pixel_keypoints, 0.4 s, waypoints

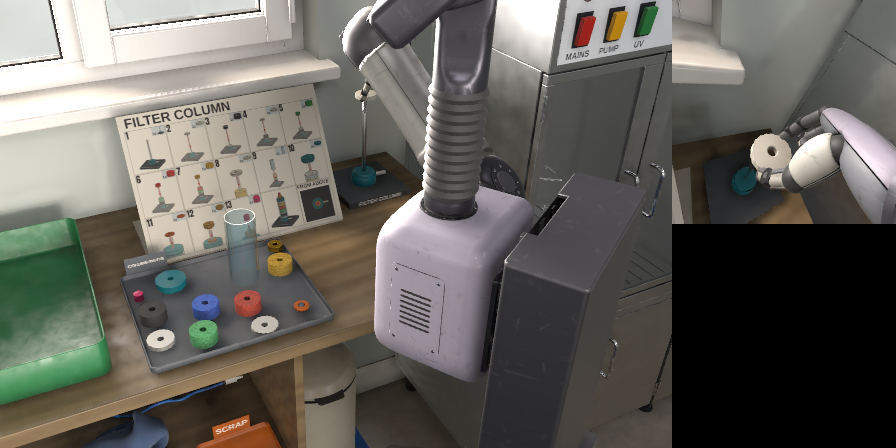R 70 -283 1509, -38 68 63, 42 -48 77, 27, tips 13 12 104, 13 66 105, 5 38 53, -9 36 47. Base. Camera 811, -1 -85 -53

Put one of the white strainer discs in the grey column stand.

R553238526527311529533303521t501515497i501485497m500500501r500500500 B500500500
